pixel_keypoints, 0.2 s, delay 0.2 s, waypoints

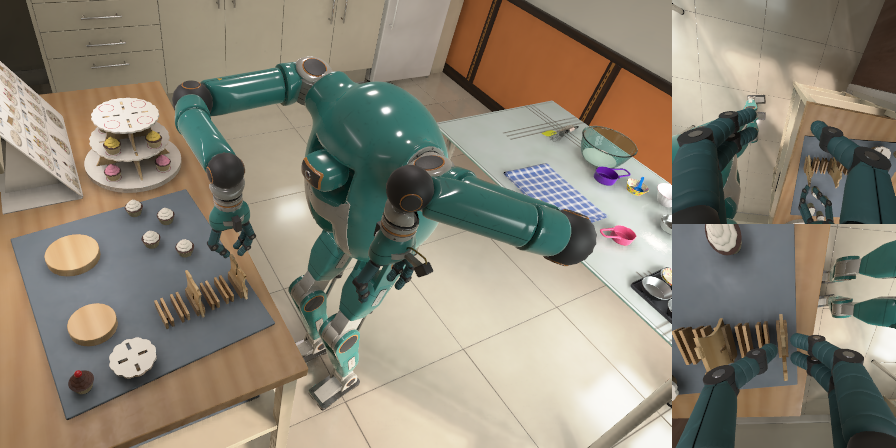R -240 59 1150, -9 70 71, 83 -34 44, 14, tips 0 -16 146, 12 15 147, -12 15 147. L 81 116 912, -13 72 68, -80 33 -51, 60, tips 0 39 145, 12 -38 147, -12 -38 146. Base. Camera 981, 13 -72 -69

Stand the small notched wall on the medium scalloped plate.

R394492514392549514402542512t500500500i500500500m500500500 L557524500527604502558581499t500500500i500501499m500500500 B500500500
